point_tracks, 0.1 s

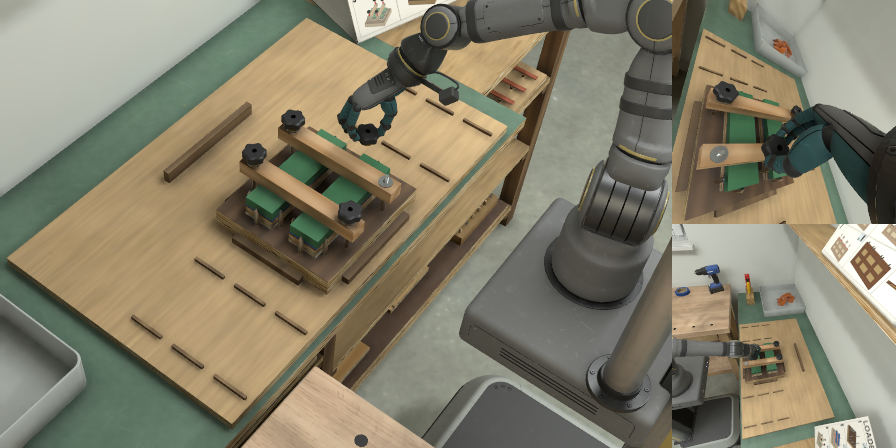R 49 -145 1577, -6 62 78, -98 12 -18, 27, tips 14 19 104, 18 58 105, 3 59 105. Base. Camera 1326, 6 -63 -78
0: (373.7, 74.0, 1.484)
1: (381.2, 129.0, 1.581)
2: (351.7, 132.3, 1.573)
3: (0.014, 0.019, 0.104)
4: (0.018, 0.058, 0.105)
5: (0.003, 0.059, 0.105)
base: (0.000, 0.000, 0.000)

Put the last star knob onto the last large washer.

0: (393.5, 92.3, 1.470)
1: (395.1, 146.7, 1.568)
2: (375.7, 151.5, 1.558)
3: (0.017, 0.050, 0.091)
4: (0.017, 0.038, 0.098)
5: (0.004, 0.047, 0.101)
